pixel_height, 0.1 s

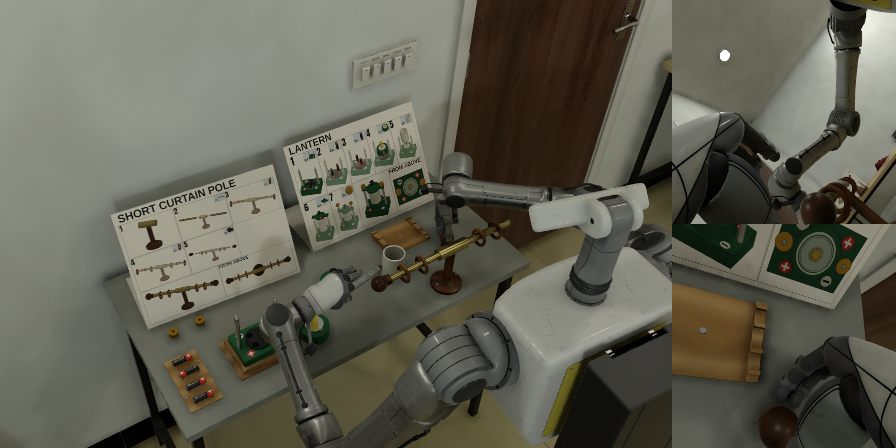R 321 1406 1459, 8 89 -44, -4 45 89, 53, tips 13 16 134, 26 85 136, 7 86 135, -11 43 72. L 80 1290 1166, 65 42 63, -51 86 -5, 74, tips 9 10 133, 16 -112 134, 6 -47 80, -11 -44 71. Base. Camera 1441, 1 68 73, 100 -1 0

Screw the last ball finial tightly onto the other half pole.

R445234035500500500497t500503500i500497500m500498500r500500500 L363284153497499500495t501495501i500506501m500500500r500500499 B500500500
